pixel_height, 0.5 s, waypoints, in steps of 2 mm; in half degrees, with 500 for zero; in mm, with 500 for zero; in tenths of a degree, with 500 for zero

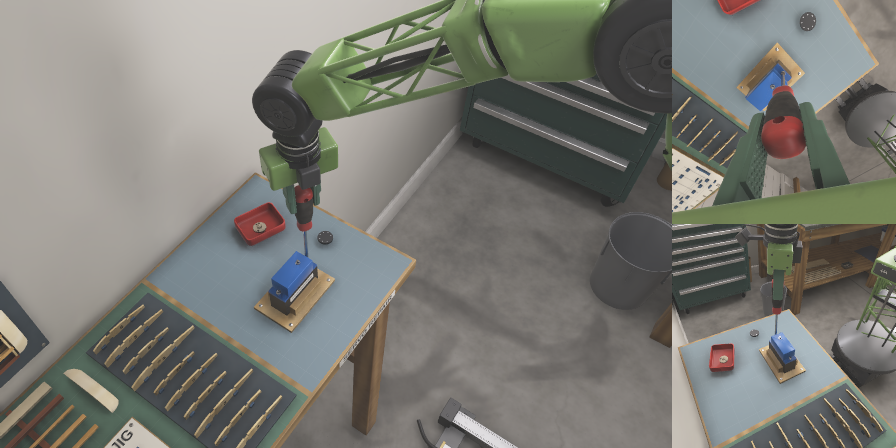R -61 797 663, 0 100 1, 90 -1 43, 31. Base. Camera 1886, -1 79 62, 100 1 0

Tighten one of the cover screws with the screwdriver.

R303203545500407500471 B500500500
